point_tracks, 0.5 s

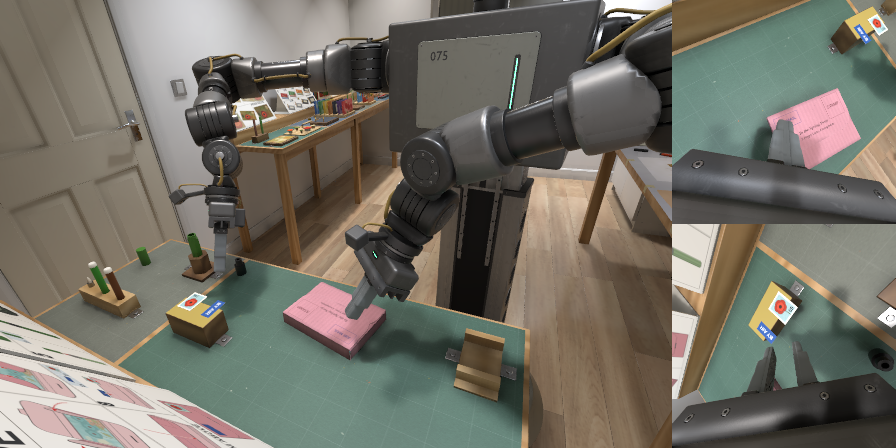R -232 81 668, -3 100 -3, -34 2 94, 24. L 30 141 548, -46 82 34, -28 -49 82, 0. Camera 1265, -8 -88 -46
0: (220.9, 203.7, 0.672)
1: (218.8, 264.9, 0.648)
2: (218.4, 262.8, 0.689)
10: (391.3, 250.9, 0.508)
11: (351.2, 304.9, 0.556)
12: (355.2, 313.5, 0.540)

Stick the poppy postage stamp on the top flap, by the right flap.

0: (199.2, 202.8, 0.682)
1: (194.2, 262.5, 0.648)
2: (198.7, 262.0, 0.691)
10: (388.6, 256.2, 0.496)
11: (344.9, 304.4, 0.553)
12: (346.7, 313.6, 0.536)
